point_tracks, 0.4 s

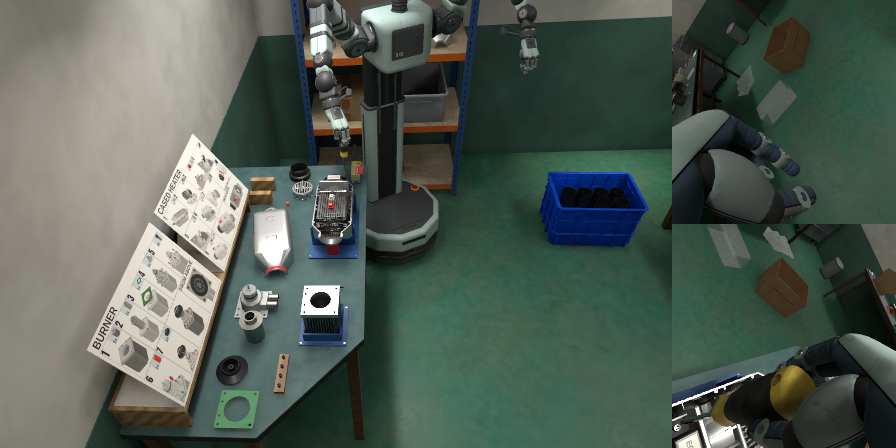R 20 -283 1688, 2 75 67, 40 61 -69, 23, tips 12 20 105, 20 58 106, 5 52 104, -8 36 47. L 721 -586 1888, 8 72 69, -8 -68 73, 5, tips 13 -26 104, 13 -52 106, 5 -36 63, -9 -34 56. Base. Camera 2060, -7 -73 -68
0: (340.3, 109.0, 1.609)
1: (338.3, 137.4, 1.703)
2: (343.3, 143.5, 1.674)
3: (0.012, 0.020, 0.105)
4: (0.020, 0.058, 0.106)
5: (0.005, 0.052, 0.104)
6: (-0.008, 0.036, 0.047)
10: (529.1, 39.6, 1.805)
11: (521.9, 68.6, 1.897)
12: (524.2, 71.7, 1.879)
13: (0.013, -0.026, 0.104)
14: (0.013, -0.052, 0.106)
15: (0.005, -0.036, 0.063)
16: (-0.009, -0.034, 0.056)
base: (0.000, 0.000, 0.000)

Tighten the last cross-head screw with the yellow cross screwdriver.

0: (339.4, 109.0, 1.612)
1: (337.2, 140.8, 1.691)
2: (344.9, 141.3, 1.686)
3: (0.015, 0.041, 0.098)
4: (0.017, 0.040, 0.100)
5: (0.006, 0.049, 0.103)
10: (529.1, 39.8, 1.805)
11: (522.0, 68.8, 1.897)
12: (524.4, 71.8, 1.878)
13: (0.013, -0.026, 0.105)
14: (0.013, -0.052, 0.105)
15: (0.005, -0.037, 0.063)
base: (0.000, 0.000, -0.001)
